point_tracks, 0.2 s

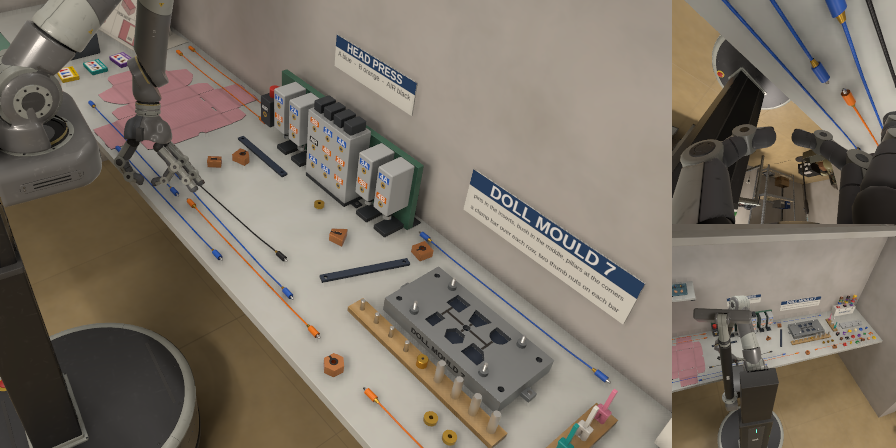R -475 -102 1648, -10 94 32, 99 11 -4, 18, tips 0 -22 158, 30 124 157, 0 20 160, -30 124 157. Base. Camera 1107, 6 -75 -66
0: (146.9, 135.6, 1.609)
1: (139.3, 181.7, 1.648)
2: (154.1, 183.4, 1.647)
3: (0.000, -0.022, 0.158)
4: (0.030, 0.124, 0.157)
5: (0.000, 0.020, 0.160)
6: (-0.030, 0.124, 0.157)
base: (0.000, 0.000, 0.000)

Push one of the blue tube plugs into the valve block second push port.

0: (148.7, 134.9, 1.608)
1: (144.1, 181.5, 1.648)
2: (159.6, 181.5, 1.653)
4: (0.030, 0.125, 0.157)
6: (-0.030, 0.125, 0.157)
